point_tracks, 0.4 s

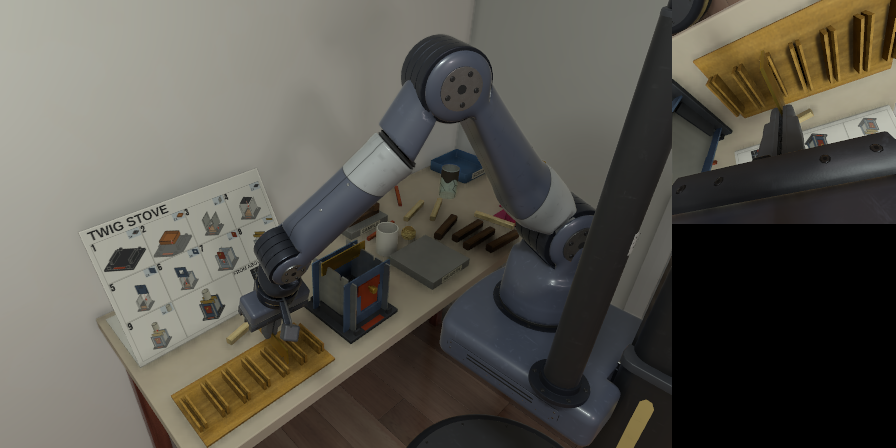R -122 194 884, -19 66 73, -80 33 -50, 2. Base. Camera 748, -1 -84 -54
0: (274.9, 292.4, 0.797)
1: (273.7, 326.3, 0.890)
2: (263.3, 331.5, 0.879)
base: (0.000, 0.000, 0.000)

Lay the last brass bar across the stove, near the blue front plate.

0: (283.9, 249.9, 0.775)
1: (286.3, 288.4, 0.870)
2: (275.6, 291.4, 0.863)
